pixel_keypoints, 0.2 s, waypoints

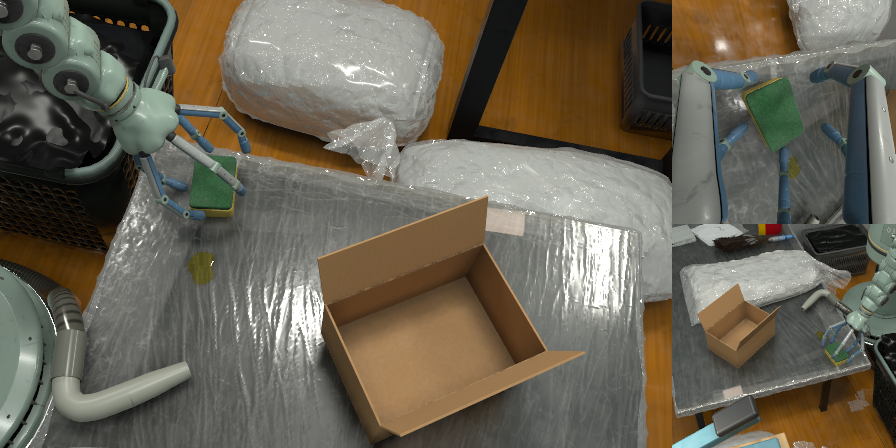R -187 -73 1054, 46 43 77, 25 77 -58, 114, tips 0 -63 192, 60 -19 192, 37 51 192, -37 51 192, -57 -19 191. Camera 1341, 6 -48 -88

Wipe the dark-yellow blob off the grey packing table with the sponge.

R328365499374390493385467506t500513500i488504500m493491500r507491500l514505500
